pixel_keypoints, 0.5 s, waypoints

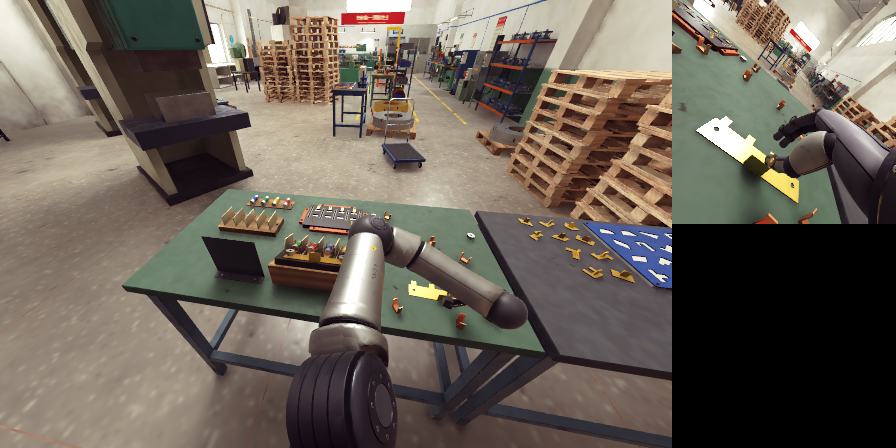R 323 182 636, -10 54 83, 26 -79 55, 20, tips 12 23 104, 20 56 105, 5 55 105, -9 34 56. Base. Head -80 38. Camera 1456, 0 -79 -62

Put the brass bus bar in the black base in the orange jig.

R631591555607622544608598550t500500500i500500500m500500500r500500500
